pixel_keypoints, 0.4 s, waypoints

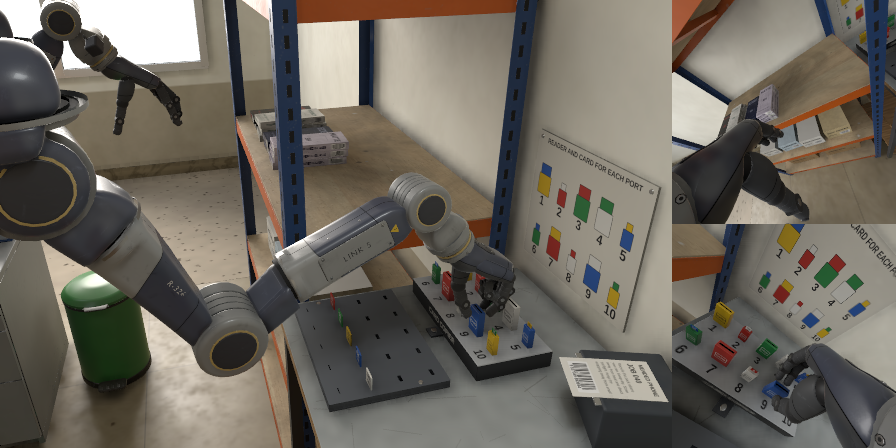R 221 130 903, 4 89 45, 95 -17 25, 21, tips 14 29 124, 24 65 125, 5 64 125, -10 40 59, -22 39 53. L -371 -197 1142, 2 90 44, -85 24 -46, 96, tips 15 12 123, 21 -106 124, 4 -106 125, -13 -107 122, -28 -104 102. Base. Camera 583, -2 -90 -44

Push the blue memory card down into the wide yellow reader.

R628509484611616484637607485t501500500i500501500m501501500r500500505l500500504 L302258500 B500500500
